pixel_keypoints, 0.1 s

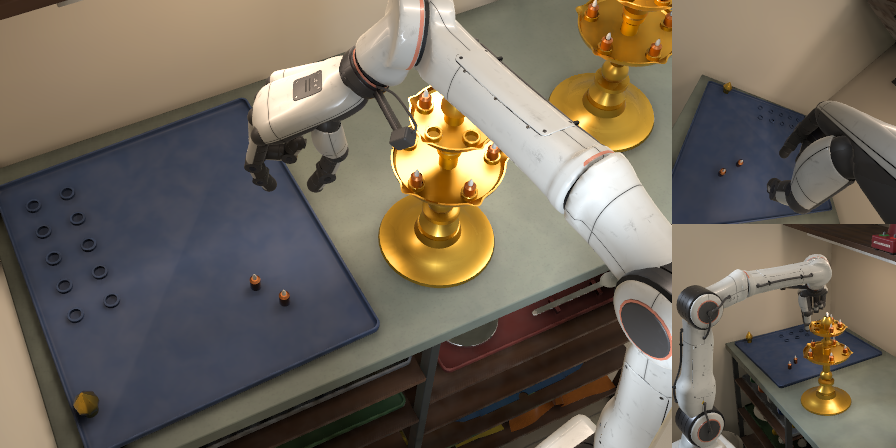R -58 -58 1221, -7 56 82, -100 -3 -6, 22, tips 21 36 176, 22 97 178, 9 62 105, -14 57 94, -31 56 84. Base. Camera 1182, -1 -57 -82

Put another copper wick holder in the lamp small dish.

R437397524451472525420474524t500500500i500500500m500501501r500500500l501499499 B500500500
